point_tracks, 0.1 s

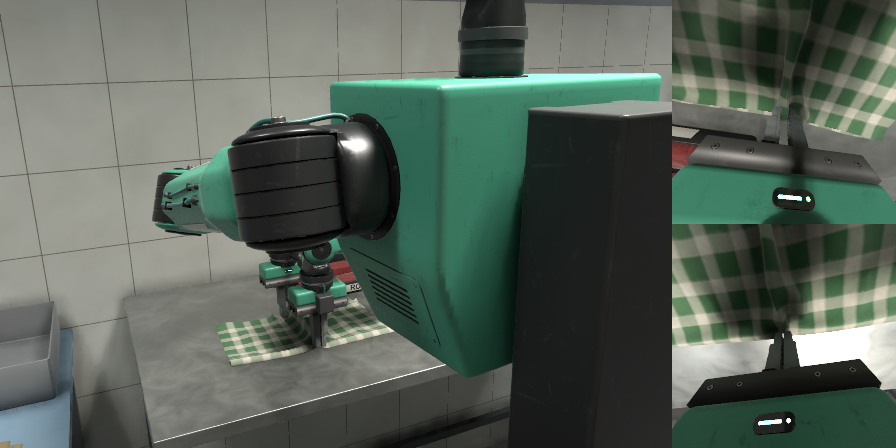R -34 240 1169, 3 96 26, 90 -14 41, 2. L -114 202 1327, 3 96 27, -90 14 -41, 11. Base. Camera 567, -3 -96 -27
0: (316.2, 284.7, 1.137)
1: (313.5, 340.3, 1.165)
2: (323.1, 338.0, 1.173)
10: (283.5, 261.1, 1.295)
11: (280.1, 310.8, 1.321)
12: (292.5, 308.1, 1.333)
base: (0.000, 0.000, 0.000)

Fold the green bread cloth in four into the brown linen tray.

0: (315.8, 279.0, 1.134)
1: (312.6, 335.0, 1.161)
2: (323.2, 332.4, 1.170)
10: (283.0, 256.0, 1.291)
11: (280.3, 305.8, 1.318)
12: (291.5, 303.4, 1.330)
